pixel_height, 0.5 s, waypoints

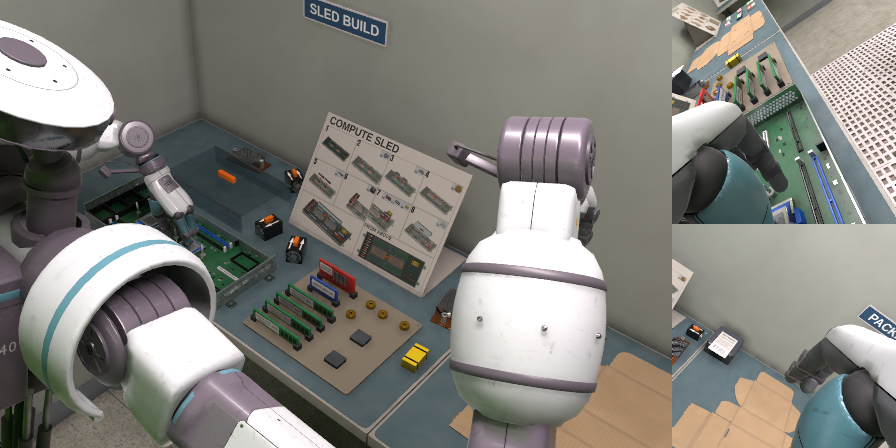R 278 601 715, 0 100 0, 66 0 75, 119, tips 21 -14 152, 30 130 154, 6 130 155. L -349 1081 1354, 3 100 -2, -81 3 59, 20, tips 21 -31 153, 22 -88 155, 9 -54 92. Base. Camera 1133, 1 60 80, 100 -2 0

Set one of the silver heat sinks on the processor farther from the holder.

R540263532t500500500 L176234064500500500499t500500500i500502500m500500500 B500500500
